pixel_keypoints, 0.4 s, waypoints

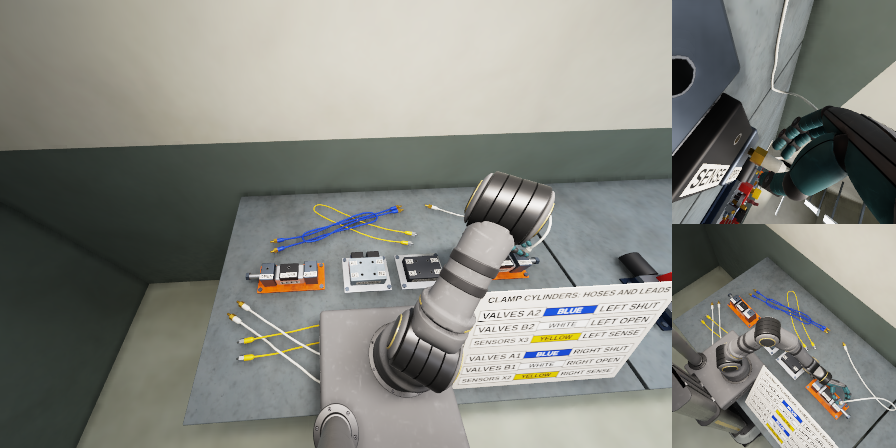R 577 76 682, 82 57 9, 45 -72 52, 26, tips 14 20 104, 20 60 105, 5 59 105. Base. Camera 1542, 0 -59 -81

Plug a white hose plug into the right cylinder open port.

R658501495688542499688528491t499502500i500497500m500497500 B500500500
